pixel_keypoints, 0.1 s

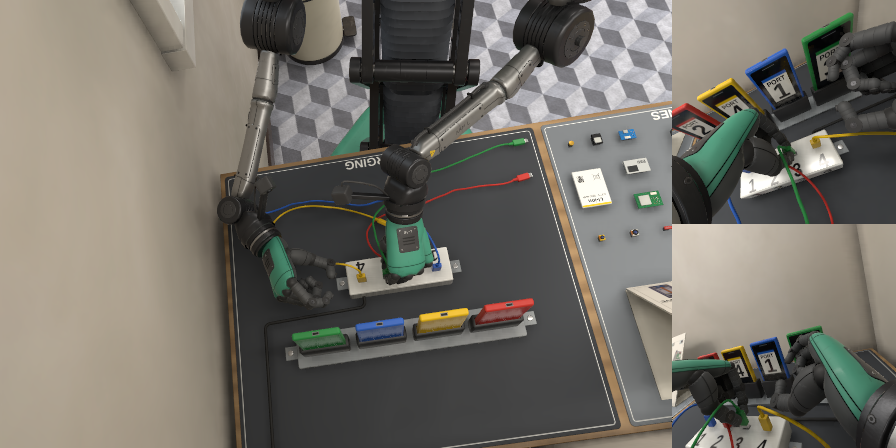R 0 107 931, 92 34 17, -13 69 -71, 16, tips 17 25 106, 17 69 108, 6 43 74, -10 40 66, -21 39 59. L 92 85 983, -11 38 92, -22 -91 36, 0, tips 15 -36 124, 17 -55 126, 7 -45 63, -10 -43 56, -22 -42 51. Base. Camera 1021, -10 -35 -93

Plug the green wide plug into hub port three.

R432559500500580502497608498t500500500i500500500m500500500r500500500l500501499 L565536503549561504552581502t502490497i501511496m500500500r500501500l501501501
